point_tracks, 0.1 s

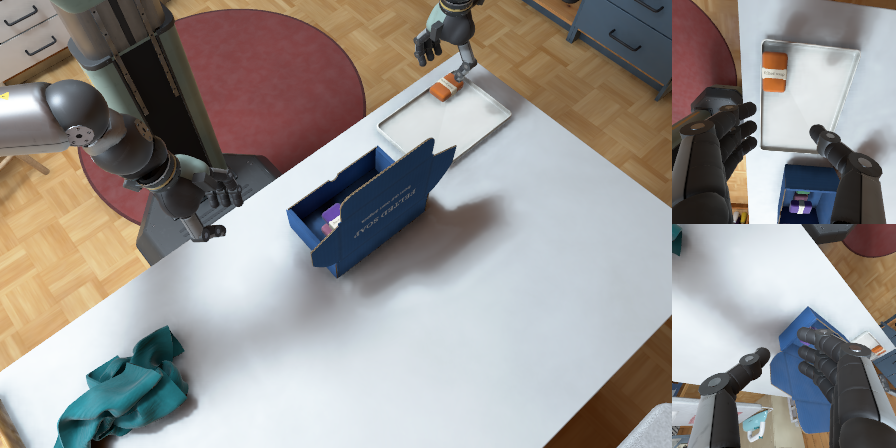R -185 -16 917, 37 36 86, 11 -93 35, 32, tips 0 -25 145, 23 24 146, 0 24 146, -23 24 147. L 225 -328 1173, 4 48 87, 66 64 -39, 61, tips 0 39 145, 23 -39 146, 0 -40 146, -23 -40 146. Base. Camera 1841, -4 -48 -88
0: (174.6, 181.6, 0.814)
1: (216.9, 228.4, 0.908)
2: (222.8, 198.6, 0.926)
3: (0.000, -0.025, 0.145)
4: (0.023, 0.024, 0.146)
5: (0.000, 0.024, 0.146)
6: (-0.023, 0.024, 0.147)
10: (452.2, 16.9, 1.069)
11: (458.8, 74.3, 1.158)
12: (429.8, 53.1, 1.189)
13: (0.000, 0.039, 0.145)
14: (0.023, -0.039, 0.146)
15: (0.000, -0.040, 0.146)
16: (-0.023, -0.040, 0.146)
base: (0.000, 0.000, 0.000)

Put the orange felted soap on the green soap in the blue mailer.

0: (175.0, 181.9, 0.814)
1: (217.1, 228.8, 0.908)
2: (223.1, 198.7, 0.926)
4: (0.023, 0.023, 0.146)
5: (0.000, 0.025, 0.147)
10: (457.7, 14.4, 1.112)
11: (463.6, 69.2, 1.202)
12: (436.1, 49.6, 1.233)
13: (0.000, 0.038, 0.145)
15: (0.000, -0.039, 0.146)
16: (-0.023, -0.039, 0.146)
